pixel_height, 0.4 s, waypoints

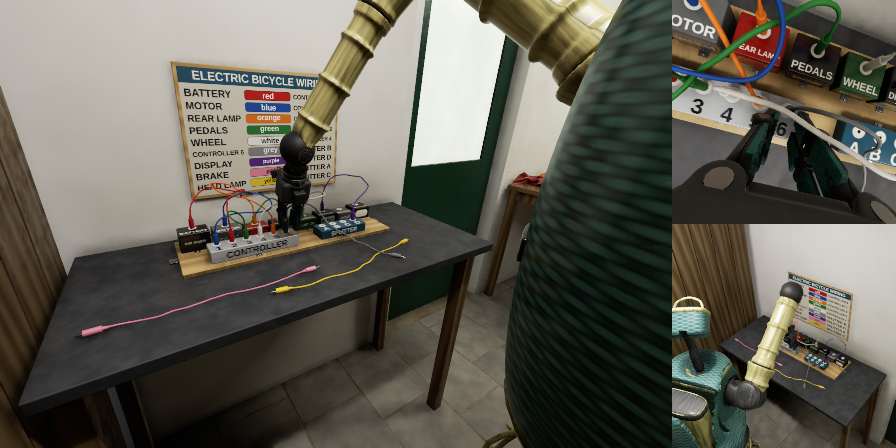R -127 322 809, -16 95 28, 85 -1 53, 22. Base. Camera 408, 1 37 93, 100 -3 0

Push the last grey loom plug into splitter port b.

R293197170486493484500 B500500500
